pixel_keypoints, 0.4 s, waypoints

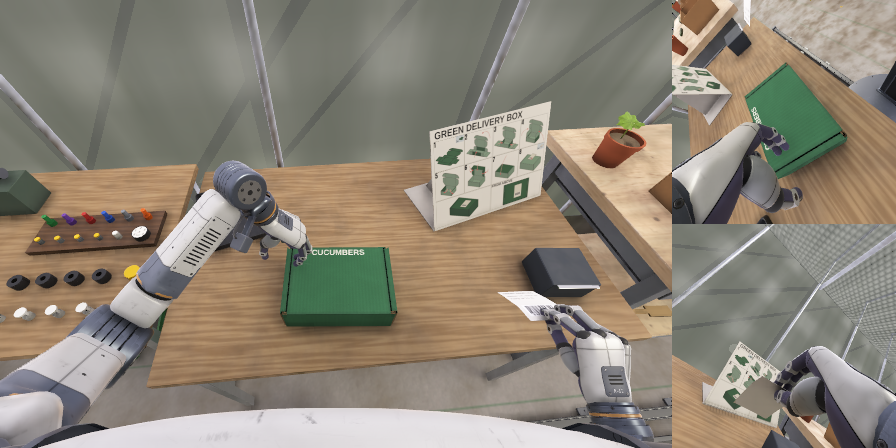R 391 169 522, 0 -38 92, 0 -92 -38, 0, tips 15 42 124, 24 53 125, 6 54 124, -10 42 56, -22 42 51. L -125 76 661, -31 59 75, -95 -15 -27, 56, tips 15 -11 125, 24 -83 126, 6 -83 125, -10 -40 66, -22 -39 60. Base. Head 0 53. Camera 1524, 0 -61 -79

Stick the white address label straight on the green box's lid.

R662724495626647498628630494t501511495i498493497m500495497r500500500l501500500 L457499509428541507464547510t500500500i500500500m500500501r500500500l500500500 B500500500
